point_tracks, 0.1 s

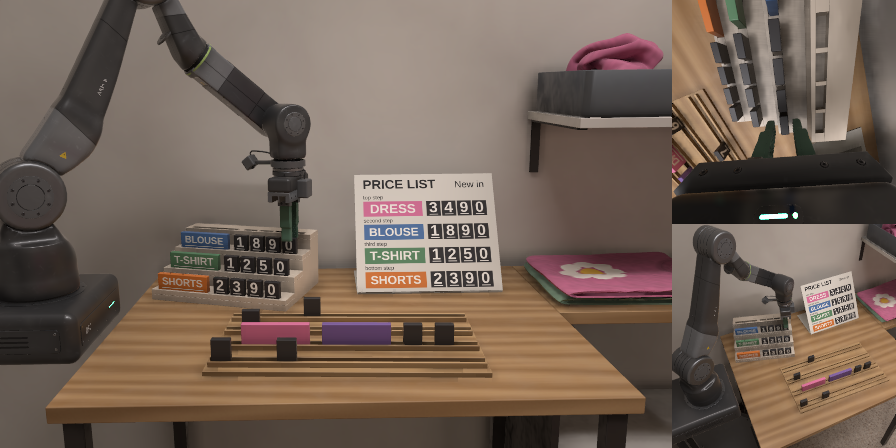R -94 20 1368, 1 98 20, 29 -20 93, 24. Base. Camera 1225, -1 -98 -20
0: (287.4, 174.3, 1.343)
1: (285.0, 235.0, 1.347)
2: (292.7, 230.5, 1.388)
base: (0.000, 0.000, 0.000)

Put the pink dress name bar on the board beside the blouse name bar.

0: (285.9, 165.5, 1.323)
1: (282.4, 227.1, 1.328)
2: (292.3, 222.9, 1.367)
